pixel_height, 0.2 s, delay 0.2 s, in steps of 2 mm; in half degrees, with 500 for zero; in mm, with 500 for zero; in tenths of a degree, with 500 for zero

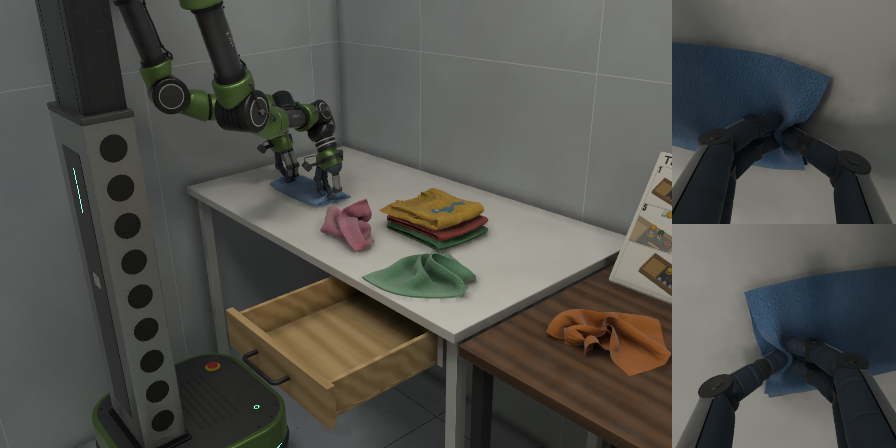R -55 678 1855, -7 98 20, -59 -20 79, 0, tips 0 -5 141, 12 9 145, -12 9 145. L -183 678 2027, 17 98 -12, -59 20 78, 0, tips 0 5 141, 12 -9 145, -12 -9 145. Base. Camera 1479, -2 38 92, 100 5 0

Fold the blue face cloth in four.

R329194401500500500517t500487504i500507501m500507501 L287176400500500500517t500513505i500493501m500491502 B500500500
